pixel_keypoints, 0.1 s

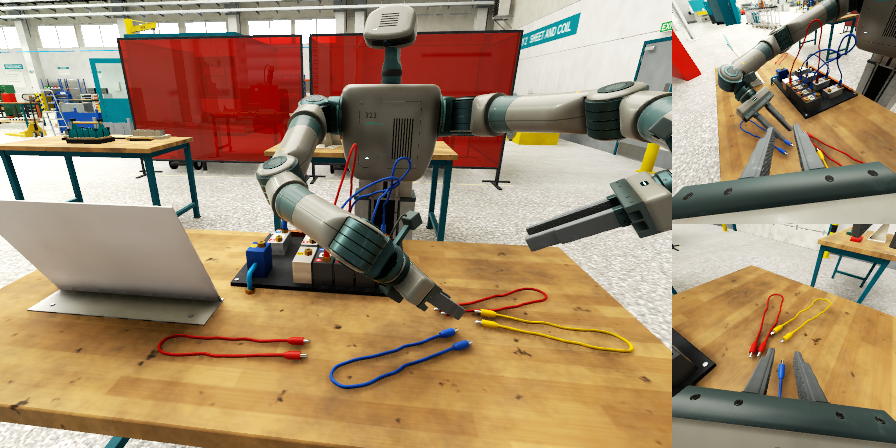R 219 156 685, 72 48 51, 35 38 -86, 34. L 325 21 576, -73 37 58, 48 -33 81, 34. Base. Camera 1327, 0 -93 -36

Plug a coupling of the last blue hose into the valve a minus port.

R574593508602618508621640508 L785474500698509500697527500 B500500500
